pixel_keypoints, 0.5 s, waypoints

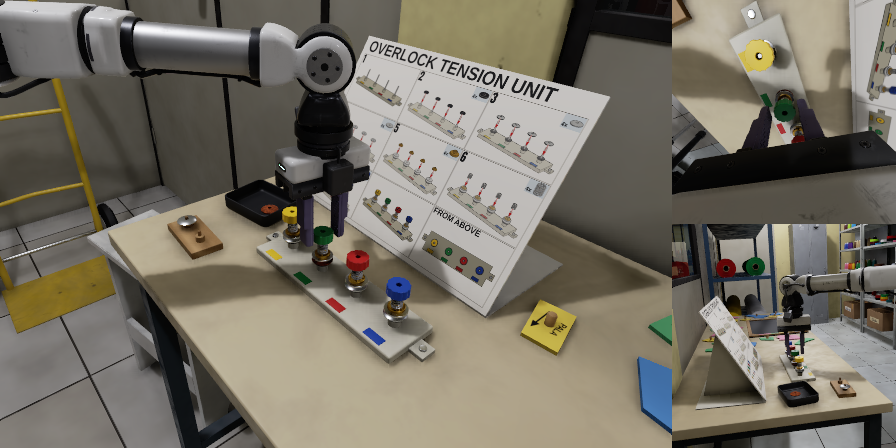R -19 9 621, -3 85 53, 84 -26 47, 37. Camera 417, 3 -84 -54

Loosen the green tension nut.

R487384498469497543503518455
